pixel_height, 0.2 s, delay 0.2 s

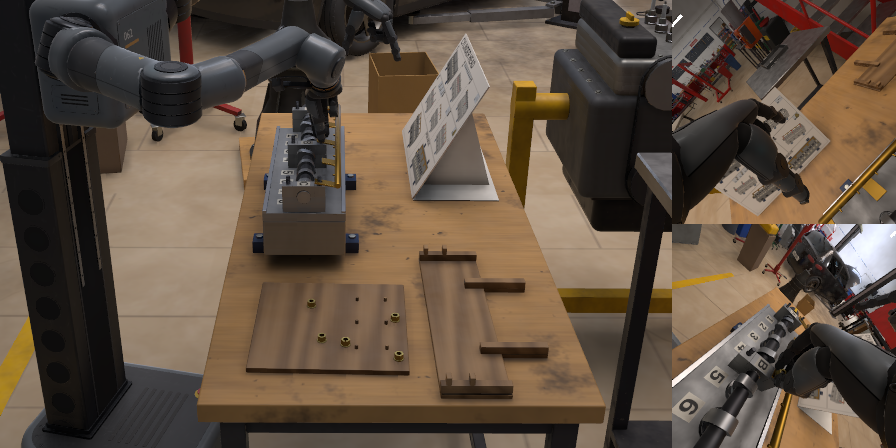R -31 675 1762, 8 99 6, -6 -6 100, 4, tips 16 36 123, 24 56 124, 6 57 124, -14 43 56. L 77 550 1917, 1 100 0, -97 1 24, 70, tips 17 13 122, 29 -105 124, 6 -43 74, -13 -40 66. Base. Camera 865, 0 45 89, 100 0 0

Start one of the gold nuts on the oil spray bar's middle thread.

R319133187500559500496t502507498i500497499m500496498r500500500 L371051315500500500501t500500500i500500500m500500500r500500499 B500500500
